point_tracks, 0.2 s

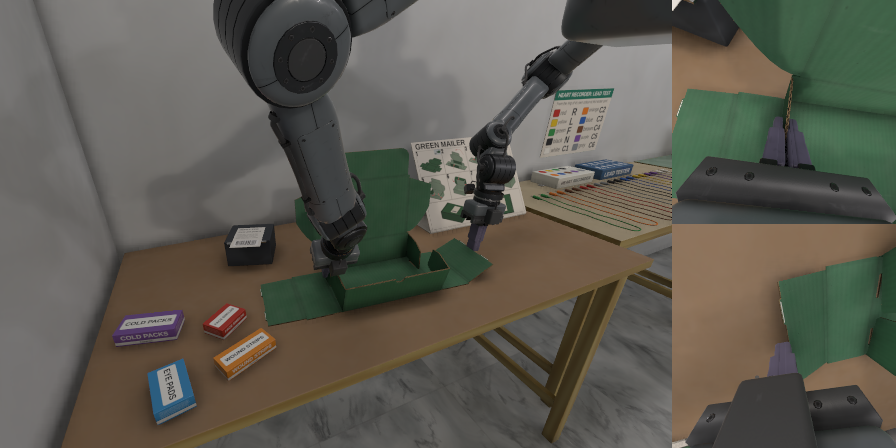R 370 57 870, -11 92 38, -94 3 -33, 0. L -18 109 771, -15 51 85, 96 -12 25, 7. Base. Camera 461, -1 -91 -41
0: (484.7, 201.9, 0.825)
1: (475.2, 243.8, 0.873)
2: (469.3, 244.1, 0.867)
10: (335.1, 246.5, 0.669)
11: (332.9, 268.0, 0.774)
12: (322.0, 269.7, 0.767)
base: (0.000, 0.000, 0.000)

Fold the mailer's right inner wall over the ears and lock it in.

0: (488.3, 198.1, 0.823)
1: (471.4, 240.6, 0.863)
2: (465.7, 239.5, 0.855)
10: (337.5, 250.6, 0.670)
11: (334.5, 271.0, 0.775)
12: (324.6, 272.6, 0.770)
